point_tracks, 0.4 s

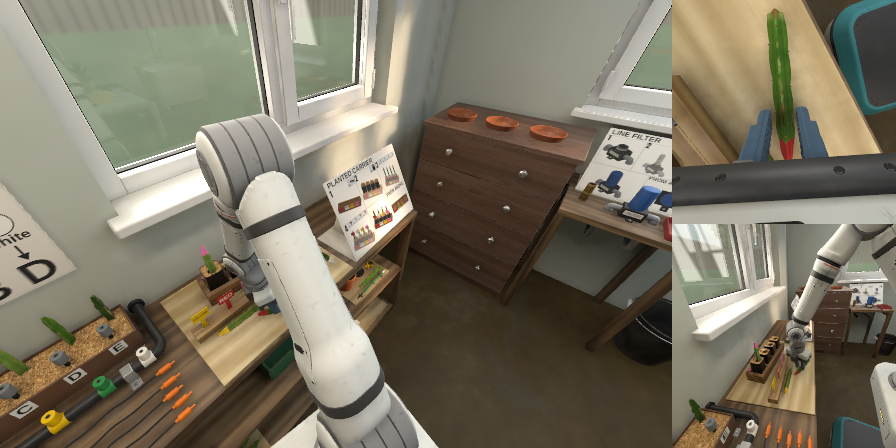R -180 238 808, 19 71 68, 38 59 -71, 24. Camera 730, 0 -77 -64
0: (258.2, 281.0, 0.726)
1: (272.1, 298.1, 0.824)
2: (275.5, 310.2, 0.792)

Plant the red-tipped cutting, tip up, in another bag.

0: (258.3, 281.6, 0.727)
1: (273.1, 301.7, 0.817)
2: (274.6, 307.2, 0.802)
